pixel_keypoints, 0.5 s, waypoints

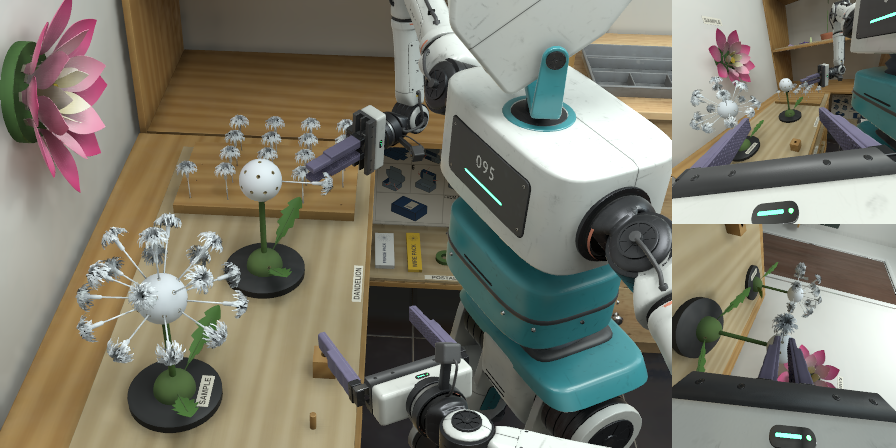R -41 -99 1680, -74 46 -49, 1 -72 -69, 14. L 49 148 1239, -39 -41 83, 92 -23 32, 128. Base. Camera 1924, 1 -80 -60

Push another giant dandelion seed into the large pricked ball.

R534366513481402525476372533 L574727500581636500485678500 B500500500
